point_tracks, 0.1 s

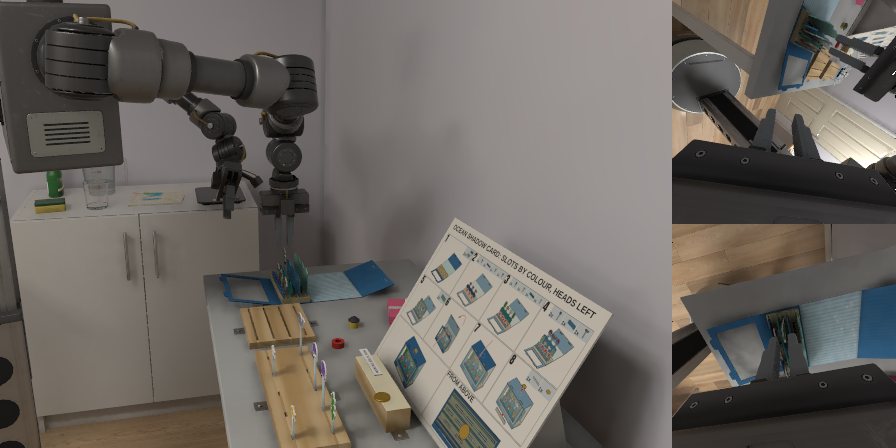R -123 40 1524, -2 95 30, 96 -7 26, 13. L -275 -35 1641, 9 78 -62, 33 -61 -72, 24. Base. Camera 602, 1 -95 -30
0: (283.0, 190.9, 1.488)
1: (276.6, 240.3, 1.519)
2: (290.2, 239.3, 1.528)
10: (227.9, 174.7, 1.715)
11: (229.4, 203.7, 1.625)
12: (225.7, 214.5, 1.657)
base: (0.000, 0.000, 0.000)

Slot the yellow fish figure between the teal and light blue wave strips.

0: (283.6, 187.7, 1.456)
1: (277.0, 238.2, 1.488)
2: (290.9, 237.2, 1.496)
10: (227.9, 174.6, 1.714)
11: (229.3, 203.7, 1.624)
12: (225.7, 214.4, 1.656)
